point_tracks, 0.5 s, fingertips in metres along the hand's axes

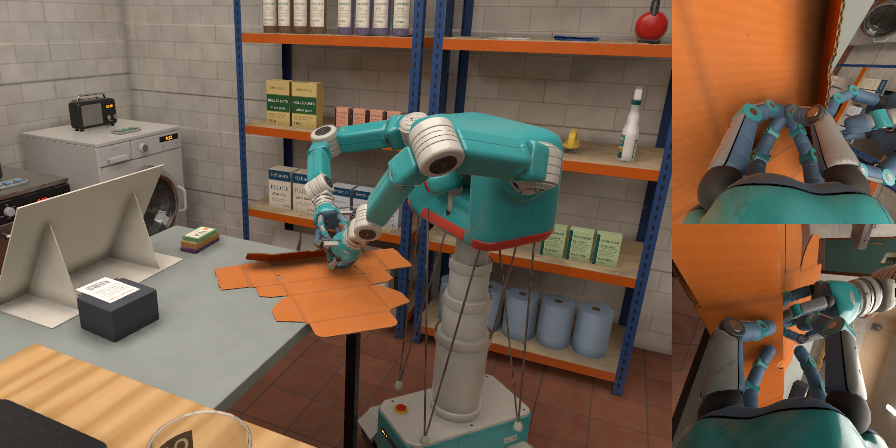R -5 49 1544, 21 73 -65, -57 -44 -69, 34, tips 0 -21 121, 27 0 123, 0 26 123, -24 0 122. L -7 104 1515, -40 50 77, -79 -62 -1, 0, tips 0 7 123, 7 0 121, 0 -5 121, -8 0 124. Base. Camera 1424, 2 -94 -34
0: (324.5, 209.5, 1.622)
1: (338.7, 245.1, 1.563)
2: (327.3, 236.8, 1.526)
3 thumb: (0.000, -0.021, 0.121)
4 index: (0.027, 0.000, 0.123)
5 middle: (0.000, 0.026, 0.123)
6 ring: (-0.024, 0.000, 0.122)
10: (351.2, 240.2, 1.423)
11: (329.4, 259.3, 1.515)
12: (335.3, 263.9, 1.515)
13 thumb: (0.000, 0.007, 0.123)
14 index: (0.007, 0.000, 0.121)
15 middle: (0.000, -0.005, 0.121)
16 ring: (-0.008, 0.000, 0.124)
base: (0.000, 0.000, 0.000)

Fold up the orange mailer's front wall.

0: (321.5, 206.6, 1.631)
1: (337.3, 242.2, 1.574)
2: (322.9, 231.5, 1.528)
3 thumb: (0.000, -0.035, 0.126)
5 middle: (0.000, 0.026, 0.122)
6 ring: (-0.031, 0.000, 0.125)
10: (351.4, 243.5, 1.426)
11: (330.3, 262.5, 1.519)
12: (336.2, 267.0, 1.519)
13 thumb: (0.000, 0.004, 0.121)
14 index: (0.005, 0.000, 0.120)
15 middle: (0.000, -0.003, 0.120)
16 ring: (-0.002, 0.000, 0.121)
